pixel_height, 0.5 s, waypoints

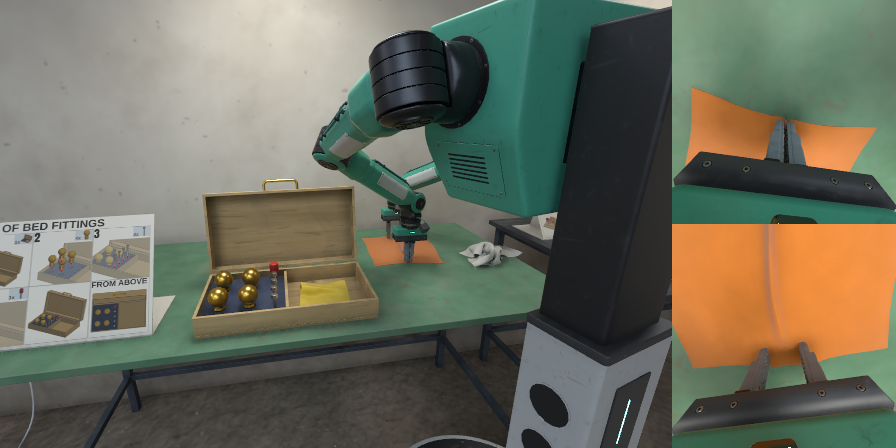R 238 481 1339, 0 100 1, -99 0 -11, 41. L 247 481 1096, -1 100 1, -99 0 -11, 3. Base. Camera 494, -1 30 95, 100 2 0

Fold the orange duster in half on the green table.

R394235011500500500482 L407258012499499500503 B501500500
